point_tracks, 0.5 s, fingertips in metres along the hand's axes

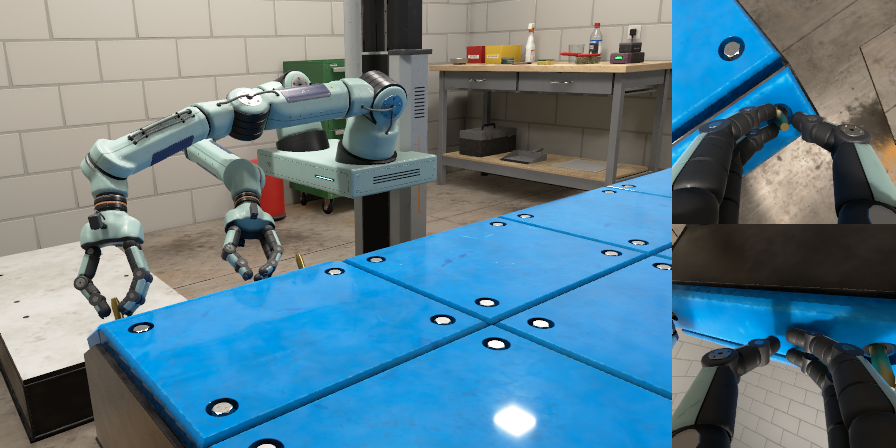R -172 101 1281, 17 76 -63, 93 9 37, 6, tips 0 -16 177, 15 11 175, -15 14 178. L -406 149 1112, 14 95 -27, -99 14 -5, 17, tips 0 21 177, 15 -19 178, -15 -18 178. Camera 483, -3 -96 -28
0: (249.1, 227.4, 1.357)
1: (247.8, 270.2, 1.276)
2: (259.8, 270.9, 1.286)
3 thumb: (0.000, -0.016, 0.177)
4 index: (0.015, 0.011, 0.175)
5 middle: (-0.015, 0.014, 0.178)
10: (111.5, 241.3, 1.144)
11: (104.3, 305.4, 1.111)
12: (124.5, 302.5, 1.113)
13 thumb: (0.000, 0.021, 0.177)
14 index: (0.015, -0.019, 0.178)
15 middle: (-0.015, -0.018, 0.178)

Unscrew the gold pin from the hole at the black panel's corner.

0: (251.8, 233.5, 1.357)
1: (246.1, 276.3, 1.272)
2: (268.4, 277.4, 1.290)
3 thumb: (0.000, -0.016, 0.176)
4 index: (0.015, 0.055, 0.184)
10: (111.8, 241.2, 1.147)
11: (111.4, 305.7, 1.128)
12: (117.7, 301.8, 1.101)
13 thumb: (0.000, 0.020, 0.177)
